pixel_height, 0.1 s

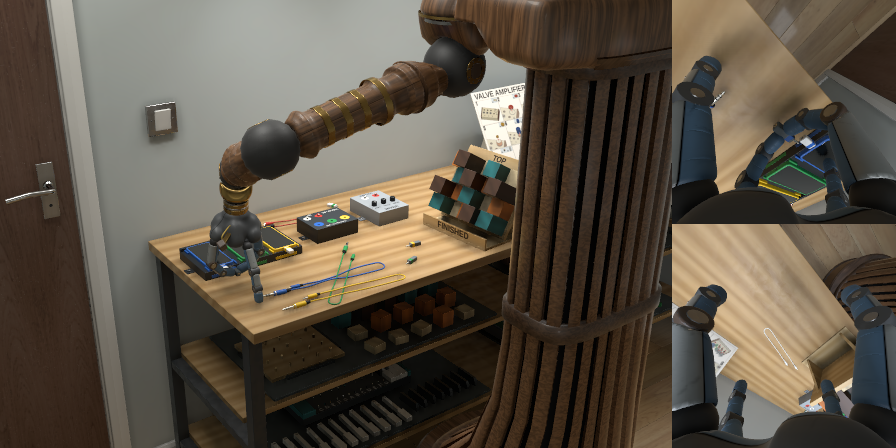R 671 654 2333, 0 100 0, -83 0 -55, 195, tips 0 -110 179, 109 0 179, 0 109 179, -109 0 179. L -256 900 1795, -7 99 10, -83 0 -56, 6, tips 0 12 162, 116 0 177, -1 -13 162, -115 0 177. Base. Camera 938, 0 39 92, 100 1 0

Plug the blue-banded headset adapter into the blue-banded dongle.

R563115283500500500500i500500500m500500500r500500500 L235274034500500500494t500486488i498500500m501523481r500500500 B500500500
